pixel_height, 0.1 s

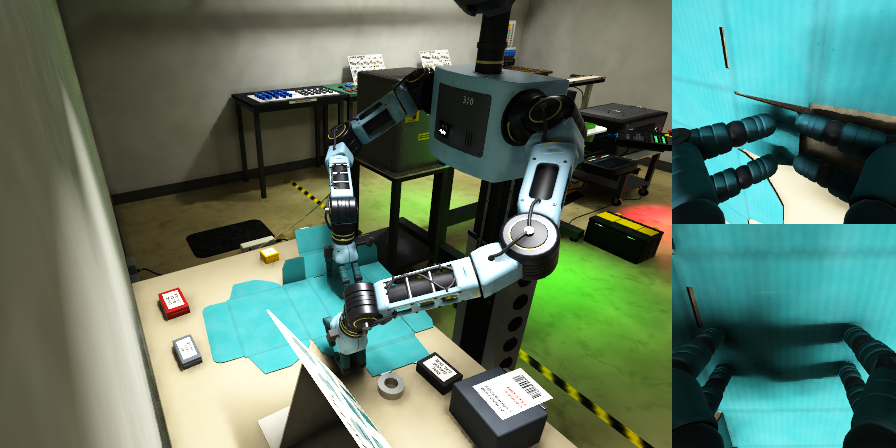R 15 673 960, 0 100 0, 39 0 -92, 96, tips 19 -56 131, 19 56 131, -19 58 131, -19 -56 131. L 6 678 709, -18 88 43, 35 47 -81, 12, tips 19 15 111, 19 -13 109, -19 -13 109, -19 15 111. Base. Camera 689, 0 46 89, 100 1 0

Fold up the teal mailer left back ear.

R342283007500500500499t500502501i500501501m500500499r500501501 L338339031500500500498t500498498i500500500m500500500r500498499 B500500500
